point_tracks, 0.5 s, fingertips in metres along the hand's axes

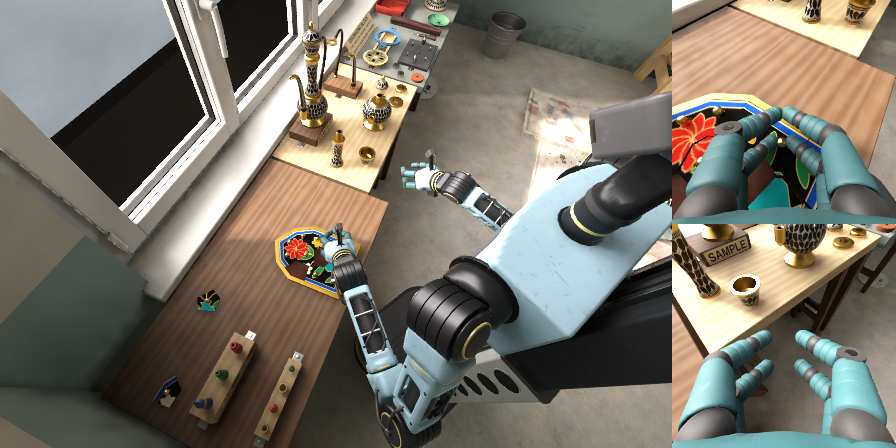R 242 -167 1033, -38 -32 87, 90 -34 27, 23, tips 19 -20 131, 19 20 131, -19 20 131, -19 -20 131. L -5 42 934, -17 -35 92, 98 -14 13, 0, tips 19 5 131, 19 -8 130, -19 -14 132, -19 10 132. Base. Camera 869, 6 -49 -87
0: (433.1, 179.2, 0.929)
1: (403.6, 173.8, 1.027)
2: (414.8, 169.9, 1.039)
3 thumb: (0.019, -0.020, 0.131)
4 index: (0.019, 0.020, 0.131)
5 middle: (-0.019, 0.020, 0.131)
6 ring: (-0.019, -0.020, 0.131)
10: (341.0, 255.4, 0.823)
11: (336.6, 236.8, 0.935)
12: (330.0, 237.8, 0.932)
13 thumb: (0.019, 0.005, 0.131)
14 index: (0.019, -0.008, 0.130)
15 middle: (-0.019, -0.014, 0.132)
16 ring: (-0.019, 0.010, 0.132)
base: (0.000, 0.000, 0.000)

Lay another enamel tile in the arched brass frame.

0: (433.1, 179.2, 0.929)
1: (403.6, 173.8, 1.027)
2: (414.8, 169.8, 1.039)
4 index: (0.019, 0.019, 0.131)
10: (341.0, 255.3, 0.824)
11: (341.6, 236.0, 0.938)
12: (325.1, 238.5, 0.932)
13 thumb: (0.019, 0.023, 0.131)
14 index: (0.019, -0.023, 0.131)
15 middle: (-0.019, -0.023, 0.131)
16 ring: (-0.019, 0.023, 0.131)
